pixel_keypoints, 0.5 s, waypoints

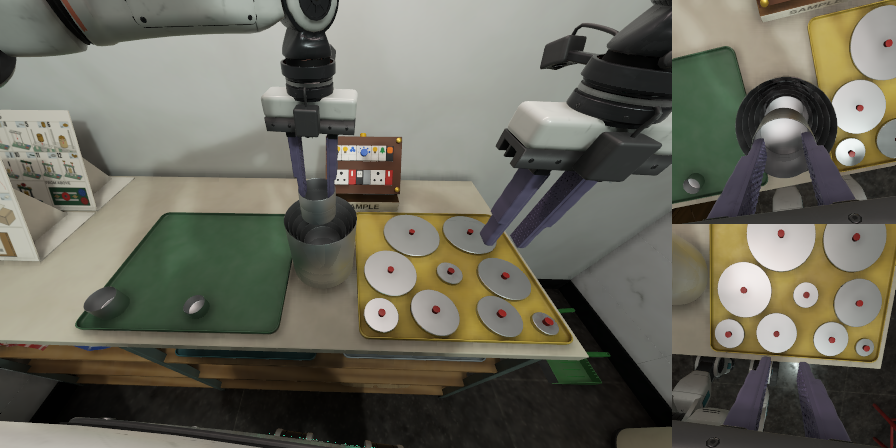R 239 16 316, 0 69 72, 100 7 -7, 32. L -36 -66 427, -1 70 72, 100 7 -6, 43. Base. Head 6 46. Camera 507, 0 -69 -72

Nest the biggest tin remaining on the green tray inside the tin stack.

R730401501647513501686517501 L478352499500449499465445501 B500500500 E500500
